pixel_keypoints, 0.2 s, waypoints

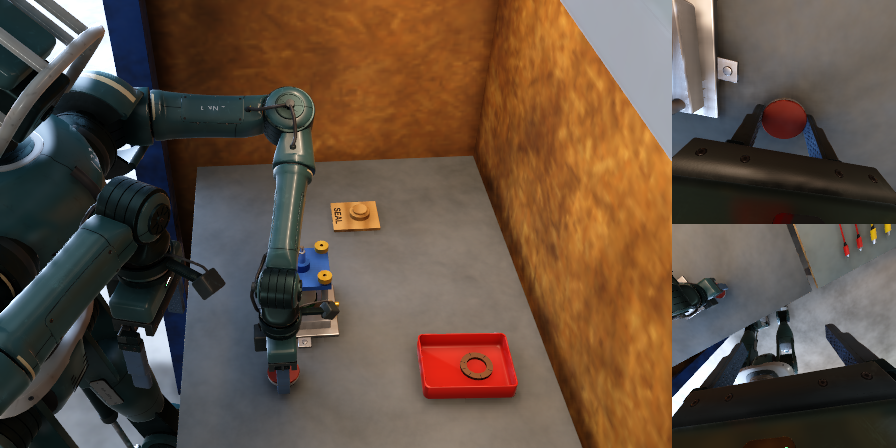R -217 142 957, -2 75 66, -17 65 -74, 110. L -92 259 1357, -1 75 66, 9 66 -75, 55. Base. Camera 1105, 2 -75 -66

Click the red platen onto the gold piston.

L444642493447733496446689491 B500500500
